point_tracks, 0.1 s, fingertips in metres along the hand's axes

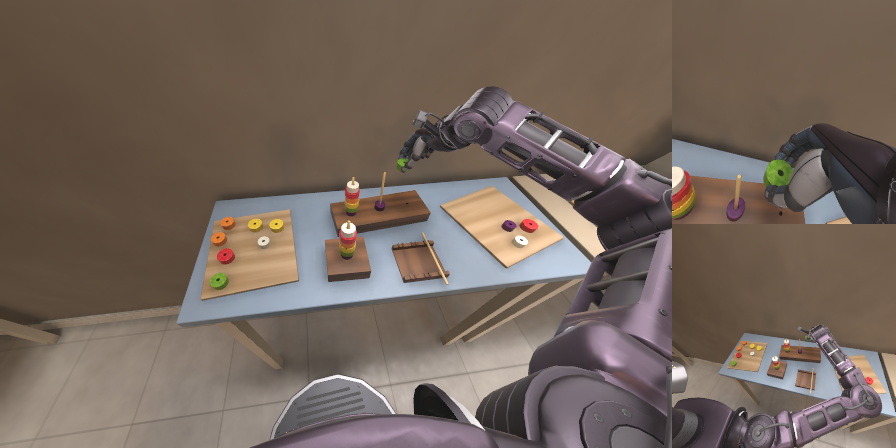R 167 -148 542, -37 56 74, 15 -75 64, 28, tips 13 19 104, 20 58 105, 5 59 105, -8 35 50, -18 34 45. Base. Camera 1356, 0 -65 -76
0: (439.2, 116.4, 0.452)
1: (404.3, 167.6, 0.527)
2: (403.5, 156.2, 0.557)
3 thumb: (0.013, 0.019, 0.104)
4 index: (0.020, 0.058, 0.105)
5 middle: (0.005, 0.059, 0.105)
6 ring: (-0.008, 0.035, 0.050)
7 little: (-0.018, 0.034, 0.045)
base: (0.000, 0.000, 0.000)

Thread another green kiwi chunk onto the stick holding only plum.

0: (423.2, 116.2, 0.446)
1: (390.1, 166.3, 0.524)
2: (389.8, 158.3, 0.545)
3 thumb: (0.013, 0.025, 0.103)
4 index: (0.020, 0.055, 0.104)
5 middle: (0.005, 0.056, 0.104)
